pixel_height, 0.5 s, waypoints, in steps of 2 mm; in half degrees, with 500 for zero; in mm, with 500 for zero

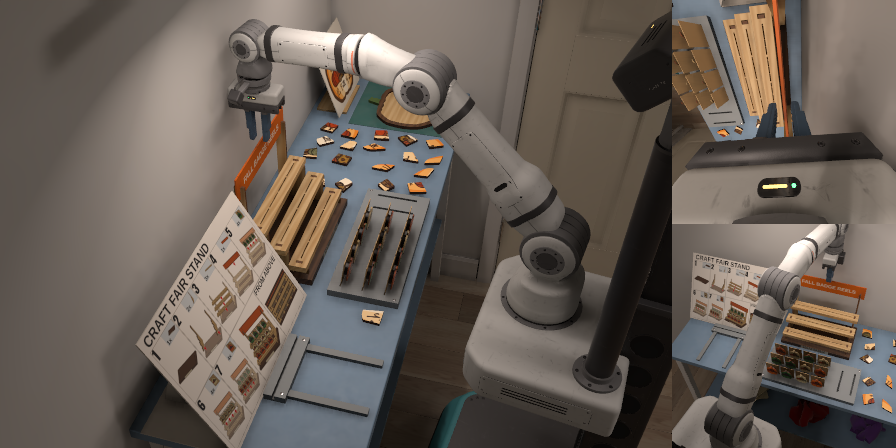R -174 948 1408, 1 100 1, -96 0 27, 20. Camera 2010, 0 65 76, 100 1 0

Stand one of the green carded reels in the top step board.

R287150527500500502506
